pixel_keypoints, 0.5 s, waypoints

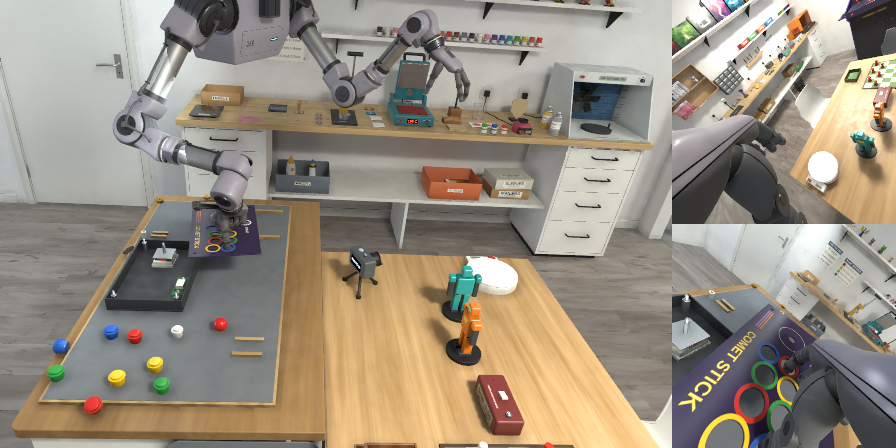R -305 37 1372, -6 88 48, -15 -48 86, 50, tips 14 2 124, 24 89 126, 5 45 63, -12 43 56, -28 40 51. L 340 -408 1526, -7 87 49, -88 -28 38, 96, tips 15 12 123, 26 -105 124, 5 -106 125, -16 -106 122, -40 -102 103. Base. Camera 1723, 7 -87 -48

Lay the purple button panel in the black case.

R390461499391526504391511494t505536496i497466495m500500500r500500500l500500500 L613246500589300500624310500 B548399380
